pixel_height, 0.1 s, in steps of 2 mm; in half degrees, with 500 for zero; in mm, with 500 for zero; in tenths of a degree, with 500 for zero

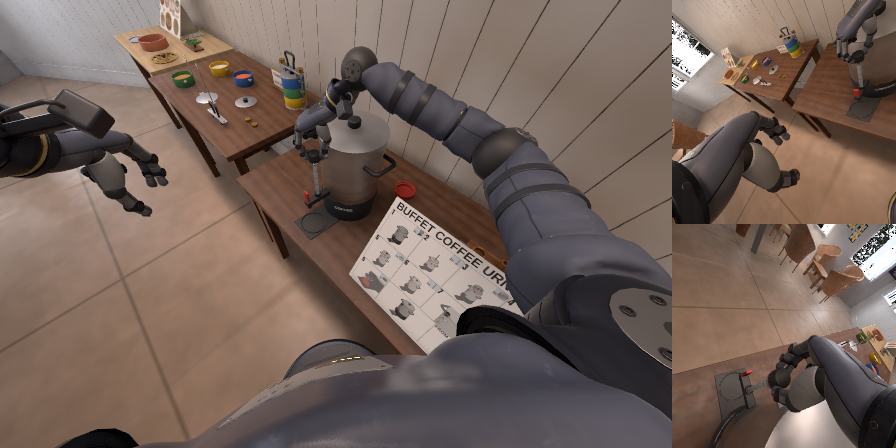R -59 388 489, 1 100 -1, -99 1 12, 24, tips 15 27 124, 24 66 125, 6 65 125, -10 40 64, -21 39 58. L -296 266 240, 0 100 0, 17 0 -99, 47, tips 15 -16 125, 24 -78 126, 6 -78 126, -10 -40 66, -21 -39 59. Base. Camera 1428, 0 83 56, 100 0 0

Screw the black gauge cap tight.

R313153520500548500485t502513496i499493498m500493497r500500497l501500497 L148192581t500500500i500500500m500500500r500500500l500500500 B500500500
